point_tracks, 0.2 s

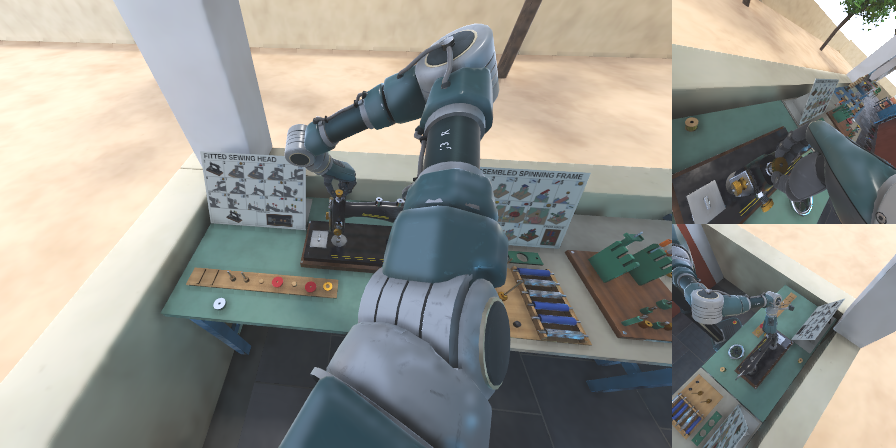R 9 -98 722, 1 64 77, 90 -34 28, 17, tips 15 30 124, 24 62 125, 6 62 125, -10 43 56, -22 42 51. Base. Head -57 50. Camera 797, 0 -64 -77
0: (338.3, 157.6, 0.630)
1: (332.6, 192.9, 0.717)
2: (343.5, 189.2, 0.727)
3: (0.015, 0.030, 0.124)
4: (0.024, 0.062, 0.125)
5: (0.006, 0.062, 0.125)
6: (-0.010, 0.043, 0.056)
7: (-0.022, 0.042, 0.051)
base: (0.000, 0.000, 0.000)
head: (-0.990, 0.875)

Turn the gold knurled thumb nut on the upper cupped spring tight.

0: (338.1, 157.1, 0.631)
1: (334.3, 190.5, 0.723)
2: (341.5, 190.7, 0.722)
3: (0.018, 0.050, 0.117)
4: (0.022, 0.053, 0.122)
5: (0.005, 0.053, 0.121)
7: (-0.021, 0.041, 0.051)
